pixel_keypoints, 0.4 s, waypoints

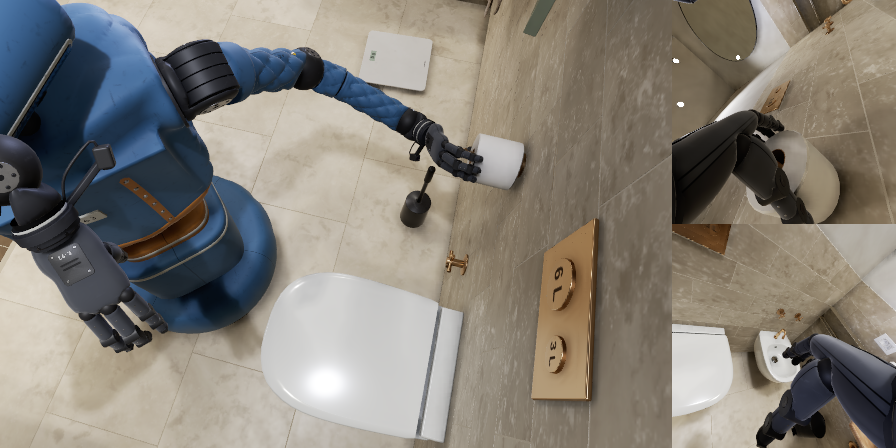R -272 93 587, 0 37 93, 50 80 -32, 96, tips 17 -13 122, 29 106 123, 6 107 125, -18 107 121. L 324 -141 1000, 93 30 -23, 35 -49 80, 96, tips 16 21 118, 30 -111 121, 6 -113 123, -18 -107 120. Camera 1168, -1 -37 -93

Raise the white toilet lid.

L587387500639394500635422500t501507496i501491493m500491493r498487491
